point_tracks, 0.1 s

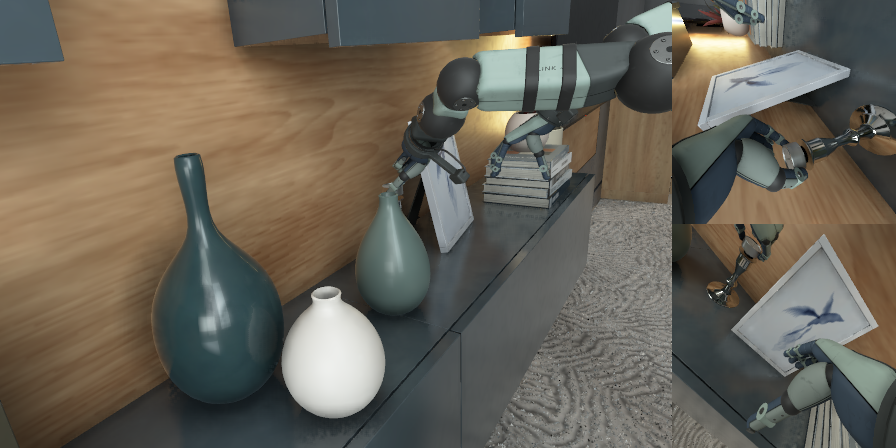R 363 -100 908, 9 94 33, -79 -13 60, 81, tips 13 -10 103, 18 89 104, 3 90 105, -11 90 102. L 110 -69 856, -54 67 51, -40 33 -85, 21, tips 13 -15 104, 12 -60 105, 6 -38 53, -8 -36 47. Camera 388, -9 -94 -33
0: (521.2, 110.2, 0.868)
1: (545.8, 174.0, 0.878)
2: (493.4, 170.6, 0.938)
3: (0.013, -0.010, 0.103)
4: (0.018, 0.089, 0.104)
5: (0.003, 0.090, 0.105)
6: (-0.011, 0.090, 0.102)
10: (436.2, 136.7, 0.794)
11: (391.0, 189.0, 0.838)
12: (397.4, 183.1, 0.874)
13: (0.013, -0.015, 0.104)
14: (0.012, -0.060, 0.105)
15: (0.006, -0.038, 0.053)
16: (-0.008, -0.036, 0.047)

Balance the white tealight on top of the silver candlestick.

0: (521.2, 110.2, 0.869)
1: (545.8, 174.0, 0.878)
2: (493.4, 170.6, 0.938)
10: (436.4, 139.8, 0.796)
11: (392.5, 190.6, 0.847)
12: (396.6, 186.9, 0.869)
13: (0.014, -0.028, 0.102)
14: (0.014, -0.049, 0.102)
15: (0.006, -0.037, 0.054)
16: (-0.008, -0.035, 0.047)
